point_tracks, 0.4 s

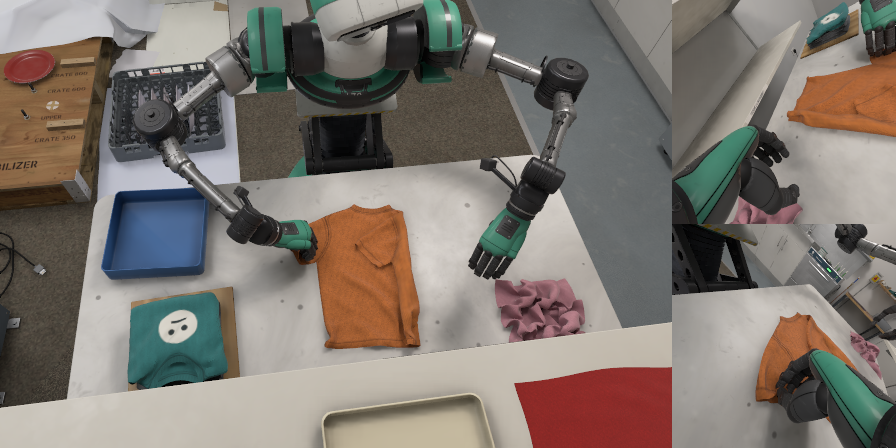R -95 58 1236, 0 53 85, 92 -33 21, 0, tips 16 49 119, 21 58 124, 4 57 123, -13 58 122, -28 60 109. L 317 72 1101, -2 53 84, 61 -66 43, 40, tips 15 -19 124, 21 -74 125, 4 -74 126, -12 -75 122, -28 -77 109. Base. Camera 1093, 2 -53 -85
0: (292.0, 220.5, 1.134)
1: (291.8, 248.4, 1.234)
2: (299.5, 245.6, 1.238)
3: (0.016, 0.049, 0.119)
4: (0.021, 0.058, 0.124)
5: (0.004, 0.057, 0.123)
6: (-0.013, 0.058, 0.122)
7: (-0.028, 0.060, 0.109)
10: (497.6, 227.1, 0.999)
11: (488.4, 246.9, 1.114)
12: (474.8, 266.1, 1.088)
13: (0.015, -0.019, 0.124)
14: (0.021, -0.074, 0.125)
15: (0.004, -0.074, 0.126)
16: (-0.012, -0.075, 0.122)
17: (-0.028, -0.077, 0.109)
base: (0.000, 0.000, 0.000)

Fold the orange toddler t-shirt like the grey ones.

0: (293.1, 220.6, 1.137)
1: (292.7, 248.5, 1.236)
2: (300.4, 245.6, 1.240)
3: (0.019, 0.065, 0.111)
4: (0.020, 0.043, 0.119)
5: (0.004, 0.053, 0.122)
6: (-0.013, 0.056, 0.122)
7: (-0.028, 0.058, 0.109)
10: (497.6, 227.0, 0.999)
11: (488.5, 246.8, 1.114)
12: (474.8, 266.1, 1.088)
14: (0.021, -0.075, 0.125)
15: (0.004, -0.075, 0.125)
17: (-0.028, -0.076, 0.109)
